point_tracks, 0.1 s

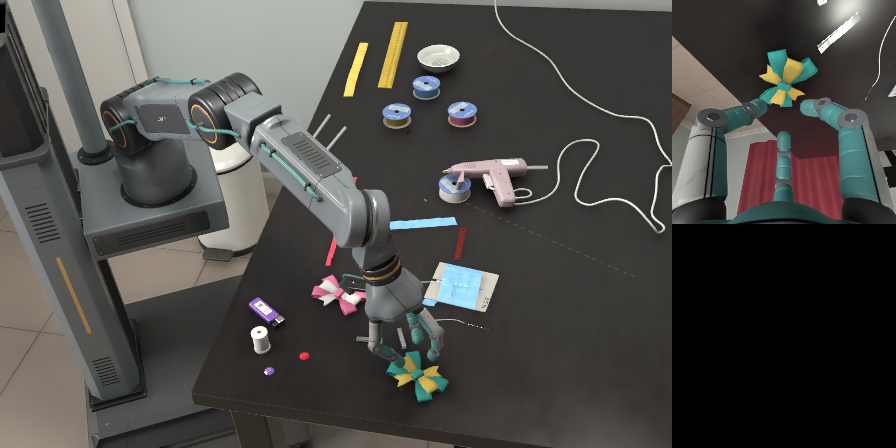R 125 196 1336, 36 81 46, 86 -48 17, 44, tips 0 -31 147, 26 15 147, -25 15 147. Camera 1878, -9 -74 -66
0: (389.6, 288.6, 1.281)
1: (397.6, 358.3, 1.331)
2: (432.1, 337.8, 1.342)
3: (0.000, -0.031, 0.147)
4: (0.026, 0.015, 0.147)
5: (-0.025, 0.015, 0.147)

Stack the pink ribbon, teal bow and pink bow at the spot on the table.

0: (398.0, 307.2, 1.297)
1: (405.1, 375.4, 1.347)
2: (439.7, 355.1, 1.358)
5: (-0.026, 0.015, 0.147)
